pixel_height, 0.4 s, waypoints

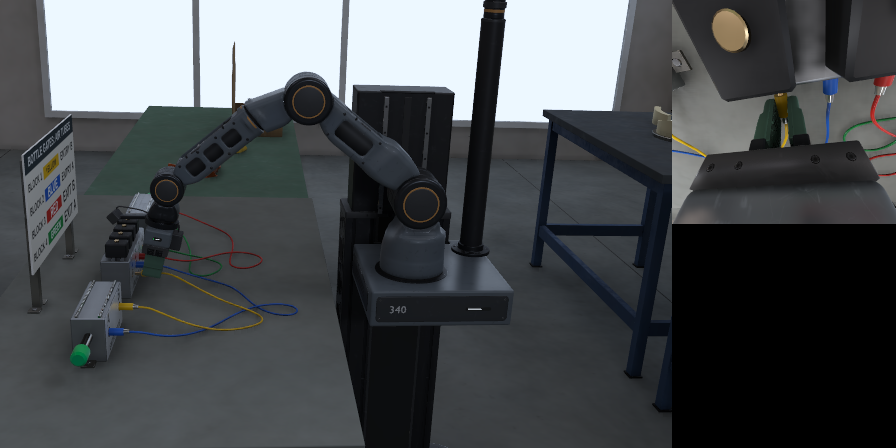R -364 644 1576, -20 98 -2, -9 0 100, 13. Base. Camera 699, 1 32 95, 100 -4 0

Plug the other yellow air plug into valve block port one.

R143268055500500500487 B500500500
